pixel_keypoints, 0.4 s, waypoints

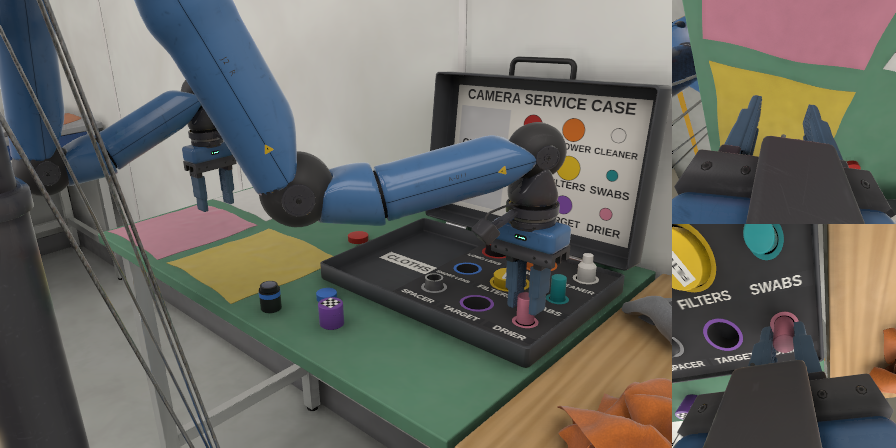R 277 111 881, 6 93 36, 67 23 -71, 24. L -251 -48 1263, 6 93 36, 74 -28 61, 51. Base. Camera 498, -6 -93 -36

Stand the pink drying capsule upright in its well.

R692507503681617494693624513 L372381500 B500500500
